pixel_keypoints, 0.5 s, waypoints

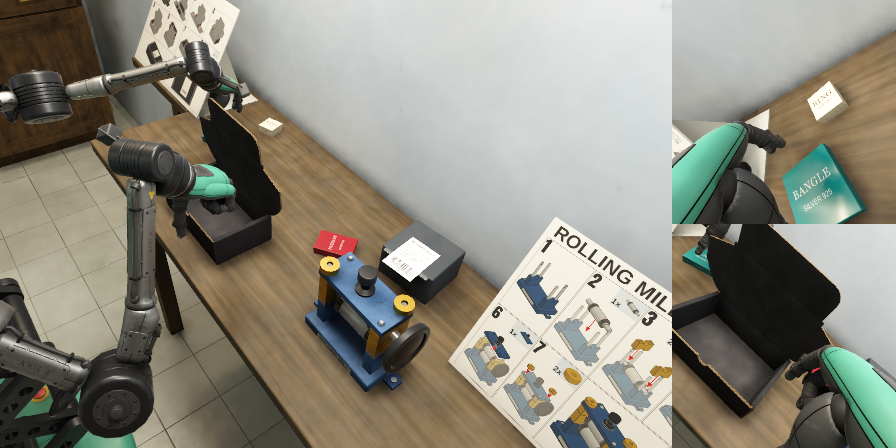R -227 -15 841, -14 67 73, 59 -53 60, 56, tips 15 -1 124, 15 96 126, 6 44 74, -10 41 66, -21 39 60. L -280 -269 1228, -27 63 72, -42 60 -68, 96, tips 15 11 123, 23 -104 125, 6 -106 125, -10 -40 66, -22 -39 59. Base. Camera 1559, 7 -72 -69

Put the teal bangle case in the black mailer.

R364406500352502502383470498t500500500i500499500m500500499r500500500l500500500 L394290512376366512402335511t500500501i501499499m500501500r500500500l500500500 B500500500
